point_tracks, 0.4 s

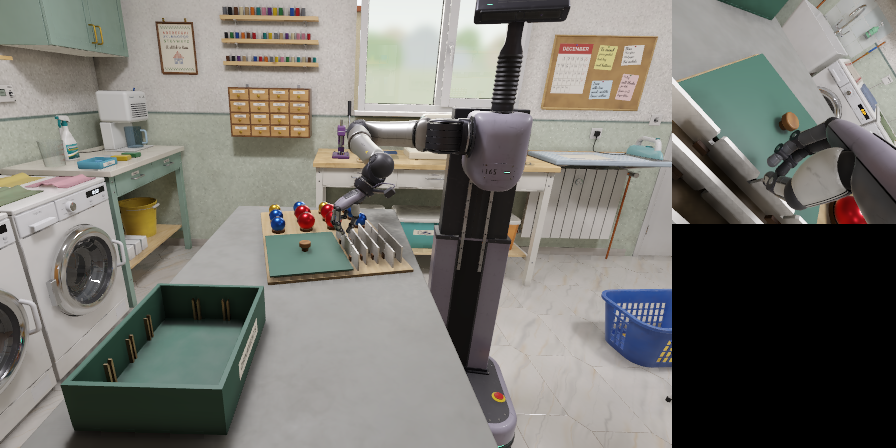R 27 17 1025, -2 94 34, -97 6 -22, 4, tips 13 32 103, 20 48 104, 5 48 104, -9 34 54. Base. Camera 1315, 2 -94 -34
0: (346.0, 187.0, 0.984)
1: (348.7, 228.9, 1.027)
2: (340.4, 229.4, 1.022)
3: (0.013, 0.032, 0.103)
4: (0.020, 0.048, 0.104)
5: (0.005, 0.048, 0.104)
6: (-0.009, 0.034, 0.054)
base: (0.000, 0.000, 0.000)

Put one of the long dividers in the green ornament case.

0: (345.9, 197.7, 0.994)
1: (348.6, 238.7, 1.037)
2: (340.6, 239.2, 1.032)
3: (0.013, 0.031, 0.105)
4: (0.020, 0.047, 0.106)
5: (0.005, 0.046, 0.106)
6: (-0.009, 0.034, 0.055)
